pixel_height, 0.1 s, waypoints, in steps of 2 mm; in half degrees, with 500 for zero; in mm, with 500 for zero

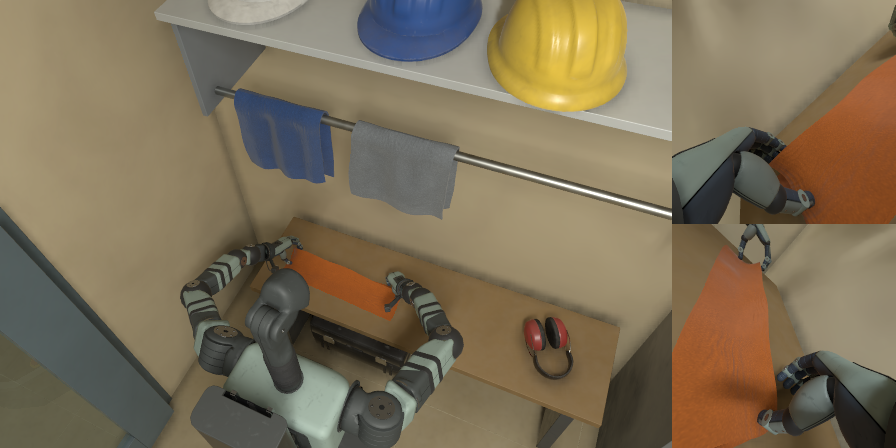R 71 1681 964, -5 99 13, -34 -14 93, 40, tips 12 13 105, 18 65 105, 3 65 105, -11 65 102. L -276 1675 1122, 38 92 8, -56 30 -78, 52, tips 13 -6 105, 18 -71 106, 4 -70 104, -11 -79 102. Camera 2149, -6 80 60, 100 8 0

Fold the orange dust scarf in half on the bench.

R393289233500500500504t499497499i500500500m500498500r500498500 L294253236503500498515t499512499i500495500m498494500r501494500
